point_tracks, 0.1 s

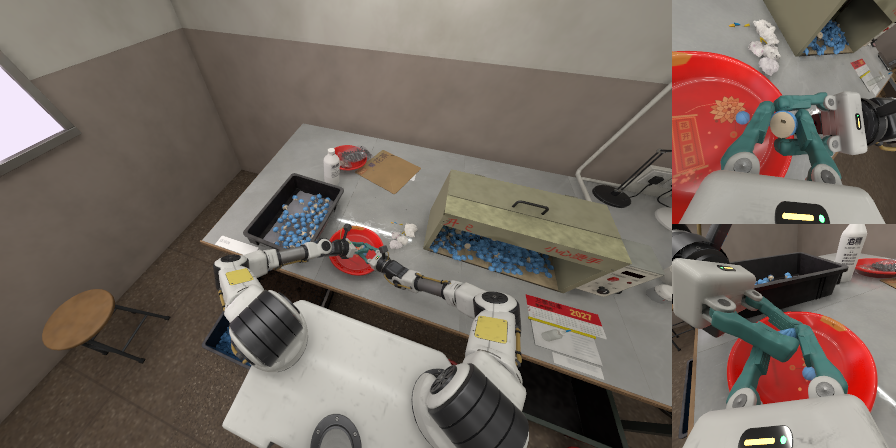R 115 107 929, -67 -47 57, 69 -68 25, 27. L 112 98 929, 85 5 52, 43 50 -75, 22. Camera 1676, 0 -60 -80
0: (386.0, 265.6, 0.861)
1: (359.1, 252.9, 0.924)
2: (366.5, 244.9, 0.935)
10: (337.4, 246.8, 0.867)
11: (364.6, 249.6, 0.914)
12: (359.3, 243.7, 0.945)

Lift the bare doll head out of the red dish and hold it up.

0: (386.0, 265.6, 0.861)
1: (361.2, 250.6, 0.927)
2: (364.4, 247.1, 0.932)
10: (337.4, 246.8, 0.867)
11: (365.9, 251.1, 0.906)
12: (358.1, 242.4, 0.953)
